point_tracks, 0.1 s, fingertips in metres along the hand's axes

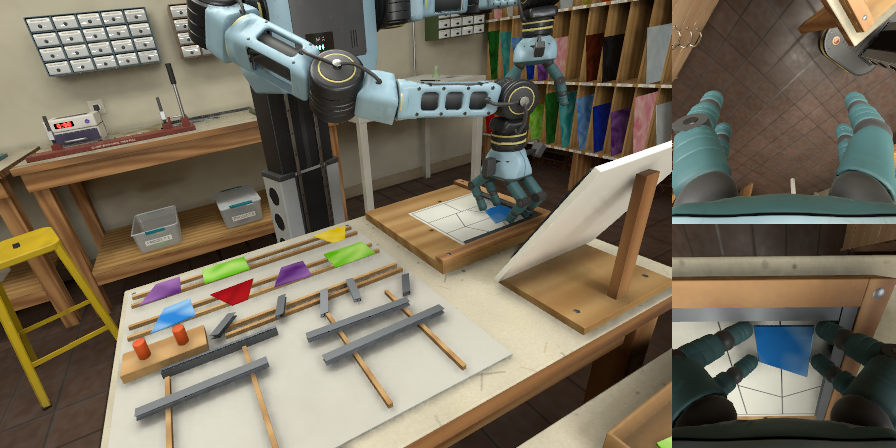R 333 -21 732, 13 89 43, 41 35 -84, 53, tips 19 -34 118, 19 35 118, -19 35 118, -19 -35 118. L 448 -285 847, 13 89 44, -93 -5 37, 112, tips 19 66 131, 19 -66 131, -19 -66 131, -19 66 131. Base. Camera 1211, -13 -89 -43
0: (506.1, 153.7, 0.680)
1: (487.9, 206.6, 0.763)
2: (517.1, 218.5, 0.701)
3 thumb: (0.019, -0.034, 0.118)
4 index: (0.019, 0.035, 0.118)
5 middle: (-0.019, 0.035, 0.118)
6 ring: (-0.019, -0.035, 0.118)
10: (534.7, 42.1, 0.795)
11: (497.8, 101.7, 0.872)
12: (561.9, 97.4, 0.823)
13 thumb: (0.019, 0.066, 0.131)
14 index: (0.019, -0.066, 0.131)
15 middle: (-0.019, -0.066, 0.131)
16 ring: (-0.019, 0.066, 0.131)
base: (0.000, 0.000, 0.000)

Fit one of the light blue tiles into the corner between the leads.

0: (504.4, 154.0, 0.684)
1: (487.1, 207.4, 0.766)
2: (517.5, 218.8, 0.700)
3 thumb: (0.019, -0.036, 0.119)
4 index: (0.019, 0.036, 0.119)
5 middle: (-0.019, 0.036, 0.119)
6 ring: (-0.019, -0.035, 0.119)
10: (535.0, 42.3, 0.795)
11: (498.0, 101.8, 0.872)
12: (562.2, 97.5, 0.823)
